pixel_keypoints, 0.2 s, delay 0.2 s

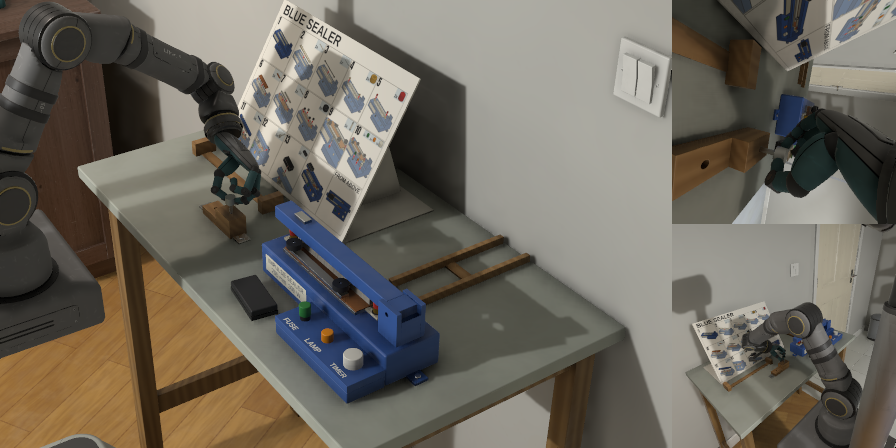R -177 -35 1837, -32 93 -15, 89 24 -39, 7, tips 14 24 91, 15 51 92, 5 37 63. Base. Camera 1018, 0 -84 -54

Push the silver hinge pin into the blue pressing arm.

R418369500389466499399469501t501504498i501495497m500500497 B500500500
